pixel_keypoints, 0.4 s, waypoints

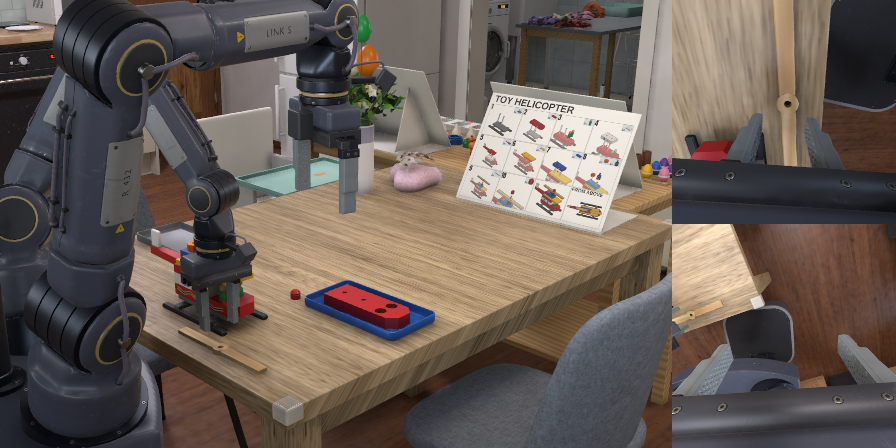R -16 -42 1172, 0 95 32, 50 28 -82, 110. L -199 161 1505, 0 95 32, -80 20 -57, 44. Base. Camera 693, 0 -95 -32

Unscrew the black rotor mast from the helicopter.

R487317500464433500512470500 L377491510363592517396587503 B500500500
